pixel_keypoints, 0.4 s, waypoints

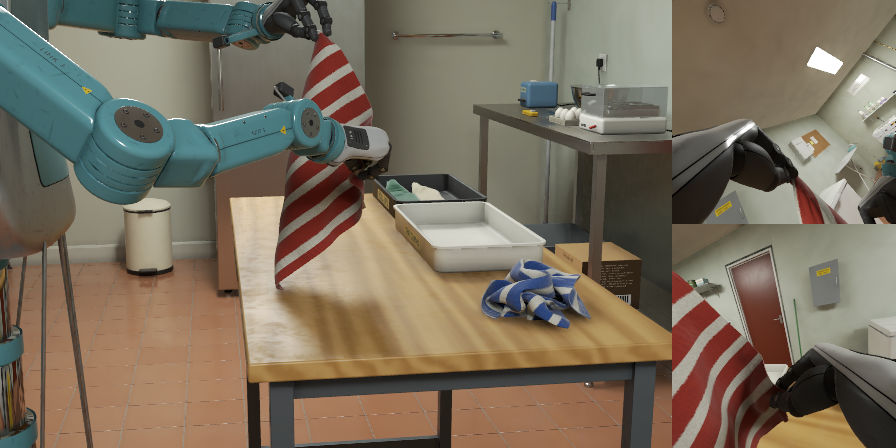R 40 -88 1478, 0 38 92, 99 -15 6, 0, tips 16 40 125, 22 51 126, 3 45 124. L -30 -305 1532, 55 64 -54, -33 76 57, 0, tips 10 -45 123, 20 -42 123, 4 -54 127. Base. Camera 437, -1 -98 -21

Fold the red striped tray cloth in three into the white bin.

R518329476517407471530403471t503530486i497479490m502494496 L443167496480237500485221500t509475488i499512494m501513493 B500500500
